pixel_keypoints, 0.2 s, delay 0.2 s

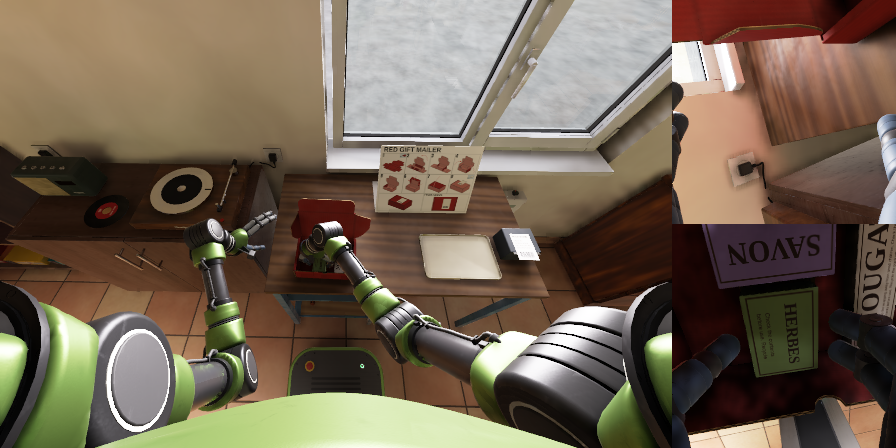R -67 151 958, 13 53 84, 99 -2 -14, 60, tips 0 -39 145, 12 38 147, -12 38 146. L -248 31 867, 58 -24 78, -36 78 51, 126, tips 0 75 145, 12 -74 147, -12 -74 147. Base. Head 0 58. Camera 946, 0 -53 -85

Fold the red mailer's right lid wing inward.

R475527457469549462493549460t500500500i500500500m500500500 L399527500425534500434487500i500500500m500500500 B500500500
